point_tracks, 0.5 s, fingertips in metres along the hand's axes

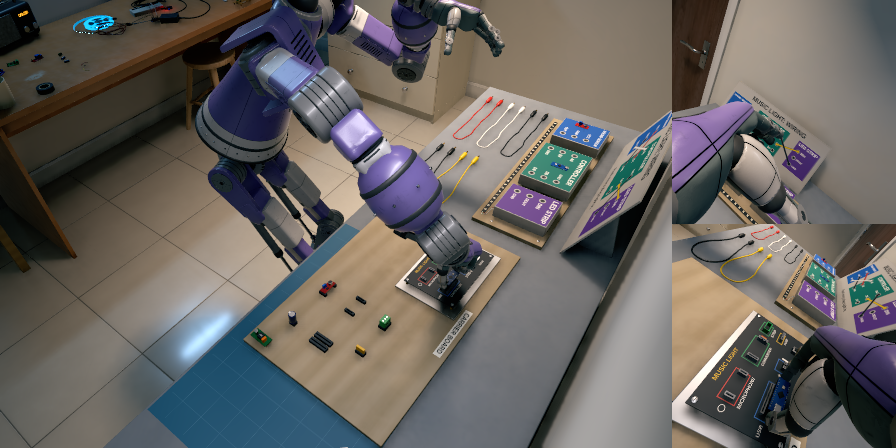R 236 106 1030, 1 74 68, 65 -52 55, 25, tips 15 20 124, 15 75 126, 7 43 69, -10 42 61. L 304 -389 1105, 13 95 -29, -99 11 -7, 96, tips 15 12 123, 21 -106 124, 4 -106 125, -13 -107 122. Base. Camera 864, -4 -72 -70
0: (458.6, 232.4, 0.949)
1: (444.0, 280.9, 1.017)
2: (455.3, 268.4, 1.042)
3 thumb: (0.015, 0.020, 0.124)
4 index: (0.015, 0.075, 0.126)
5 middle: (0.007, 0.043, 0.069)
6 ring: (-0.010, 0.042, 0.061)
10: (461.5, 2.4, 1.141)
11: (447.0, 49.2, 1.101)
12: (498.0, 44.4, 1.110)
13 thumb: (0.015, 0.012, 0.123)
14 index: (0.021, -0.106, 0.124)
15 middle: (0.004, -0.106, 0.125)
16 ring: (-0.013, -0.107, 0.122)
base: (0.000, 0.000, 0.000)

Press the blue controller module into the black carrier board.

0: (456.4, 235.9, 0.949)
1: (445.5, 280.9, 1.025)
2: (453.0, 271.9, 1.041)
3 thumb: (0.015, 0.025, 0.124)
4 index: (0.016, 0.069, 0.125)
6 ring: (-0.010, 0.041, 0.061)
10: (461.4, 2.4, 1.141)
11: (447.0, 49.0, 1.101)
12: (498.0, 44.3, 1.110)
